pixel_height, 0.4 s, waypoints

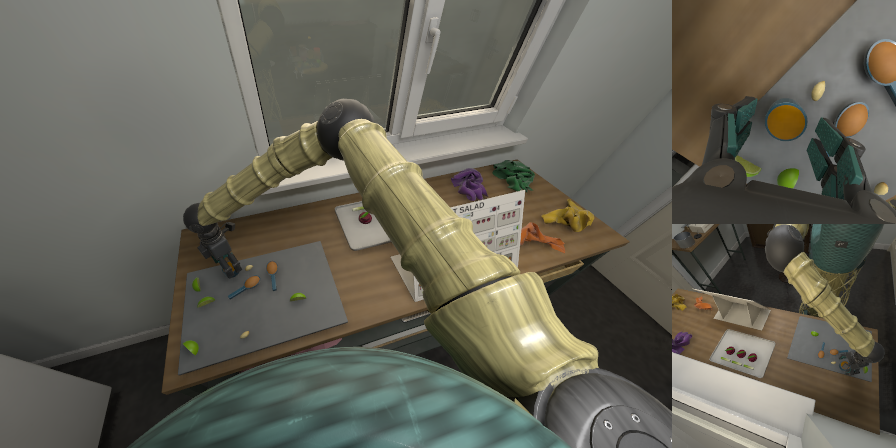R -378 754 492, 1 100 0, 72 -1 -69, 77. Base. Head -15 48. Camera 816, 0 74 67, 100 0 0

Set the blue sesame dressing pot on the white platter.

R229267036 B500500500
